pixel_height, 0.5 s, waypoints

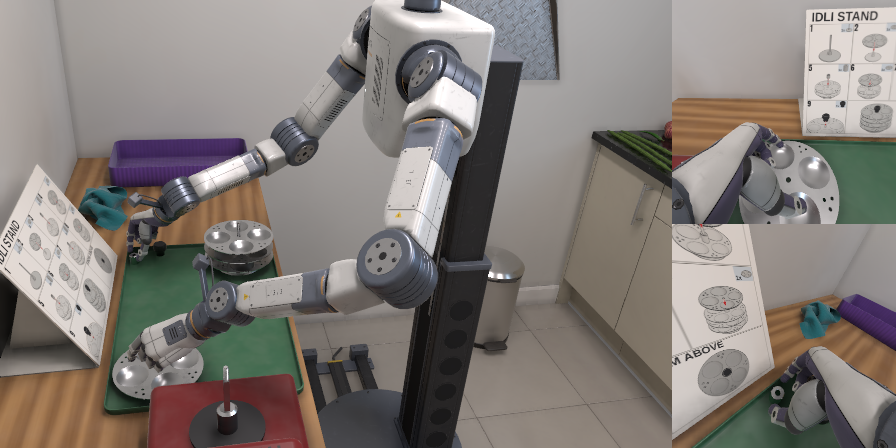R -455 827 1327, -27 94 -22, -65 0 76, 22, tips 15 21 124, 15 72 126, 6 44 74, -10 40 66, -21 39 60. L -295 794 925, -30 82 48, 85 0 53, 55, tips 15 0 124, 15 -94 125, 6 -44 75, -10 -41 66, -21 -39 60. Base. Camera 862, 3 48 88, 100 -6 0

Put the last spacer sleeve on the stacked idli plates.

R133255024500500500499t500501500i500500500m499500500r500500500l500500499 L157348069500500500501t500500501i500500500m500500500r500500500l500500500 B500500500
